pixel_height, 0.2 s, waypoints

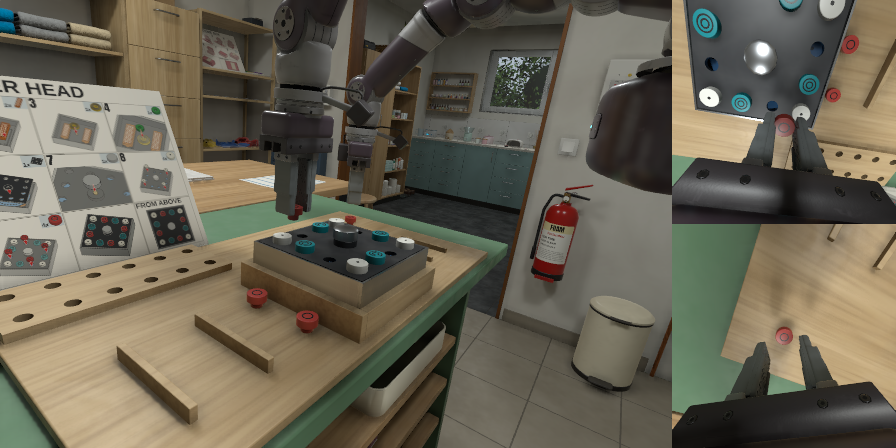R 57 182 845, -1 100 -1, -2 -1 -100, 38. L -48 131 525, 0 100 0, -59 0 -80, 24. Base. Camera 262, 3 28 96, 100 -9 0

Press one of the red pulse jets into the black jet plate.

R353197076501500500500 L303214111501500499488 B500500500
